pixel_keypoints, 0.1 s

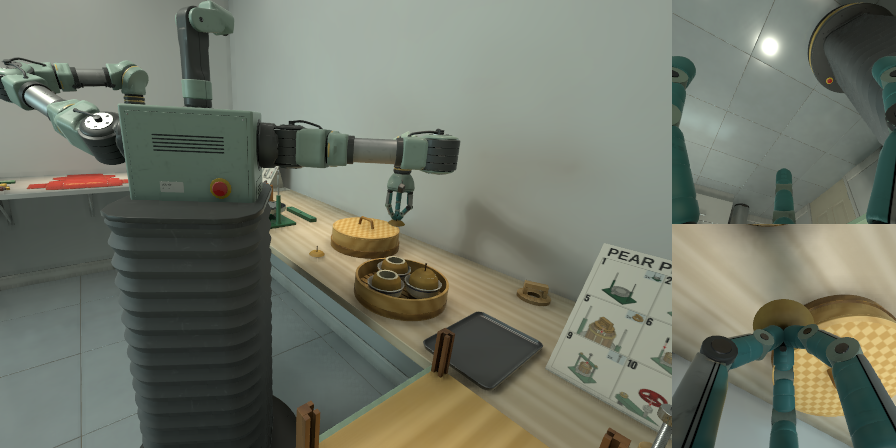R 213 -28 1128, -6 95 30, -77 -24 60, 1, tips 0 -9 147, 7 4 147, -8 4 146. L -666 -245 1108, -5 95 30, 99 2 12, 142, tips 0 82 147, 71 -41 147, -71 -41 147. Base. Camera 490, 5 -95 -30

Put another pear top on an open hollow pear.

R564436501561487504558486499t500501499i496498498m503498498 L301337502331393501281390501 B495534438
